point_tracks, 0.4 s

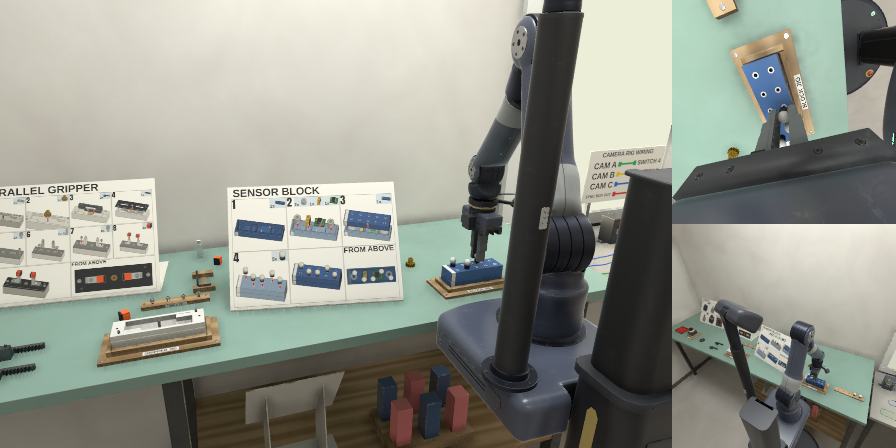R 362 79 1214, 1 94 33, 29 32 -90, 14. Base. Camera 586, -1 -94 -35
0: (481.2, 209.2, 1.174)
1: (473.0, 251.4, 1.229)
2: (480.4, 256.4, 1.198)
base: (0.000, 0.000, 0.000)

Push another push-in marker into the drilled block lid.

0: (480.7, 211.0, 1.176)
1: (474.1, 254.0, 1.225)
2: (478.5, 257.0, 1.207)
